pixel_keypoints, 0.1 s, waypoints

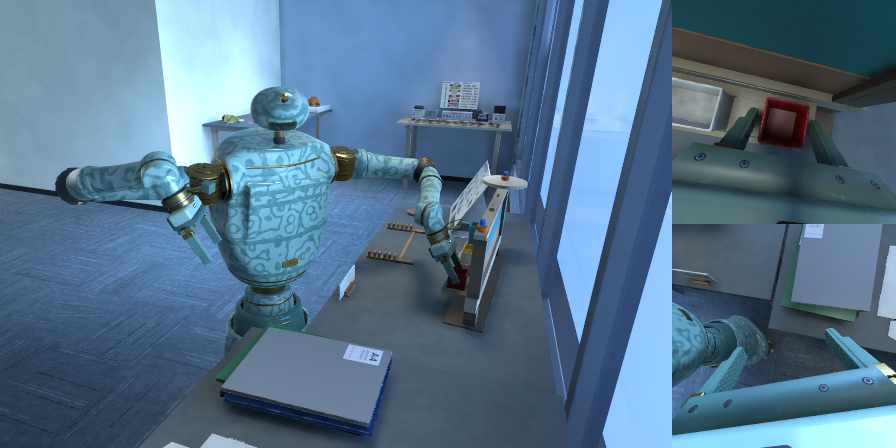R -296 56 1079, 46 82 34, 7 35 -93, 110. L 379 156 1414, 46 88 9, -43 31 -85, 70. Base. Camera 744, 2 -94 -35

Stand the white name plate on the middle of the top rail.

R347471500380518500370551500 L597506496611565496616549496 B500500500
